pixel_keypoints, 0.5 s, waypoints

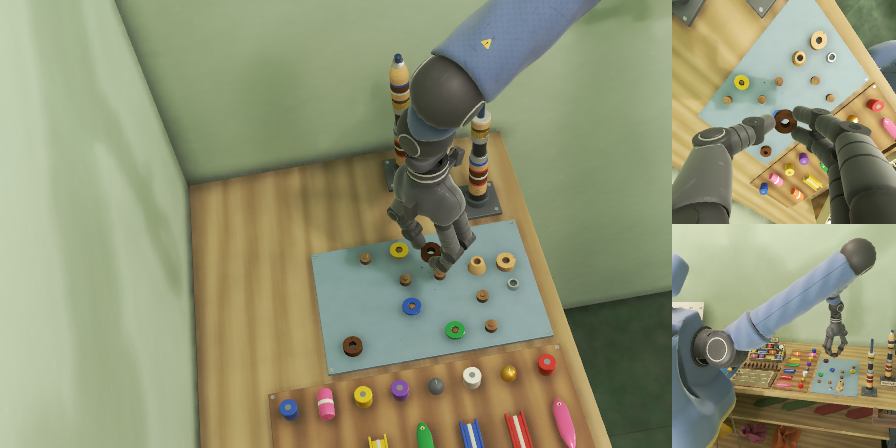R 146 35 1298, 11 60 79, 75 47 -46, 21, tips 0 -23 175, 15 20 177, -15 21 177. Base. Camera 1220, -11 -59 -80

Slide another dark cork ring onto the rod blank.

R611337475604414474619424480t500512497i500490497m500490497 B500500500
